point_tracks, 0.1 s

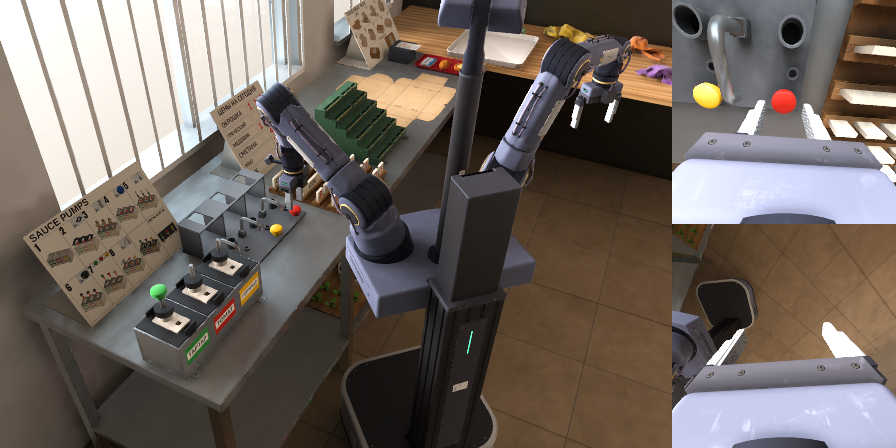R 772 -312 1784, 0 79 62, 95 -19 24, 110. L -138 -75 1989, 0 79 62, 46 -55 70, 53. Base. Camera 1232, 0 -79 -62
0: (602.2, 82.4, 1.710)
1: (572.5, 122.7, 1.768)
2: (609.1, 116.5, 1.799)
10: (292.5, 170.9, 1.915)
11: (299.3, 195.3, 2.014)
12: (288.3, 206.6, 1.963)
base: (0.000, 0.000, 0.000)

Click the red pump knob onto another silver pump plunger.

0: (602.1, 82.4, 1.710)
1: (572.5, 122.7, 1.768)
2: (609.1, 116.5, 1.799)
10: (292.5, 171.8, 1.916)
11: (299.4, 196.1, 2.016)
12: (288.3, 207.4, 1.965)
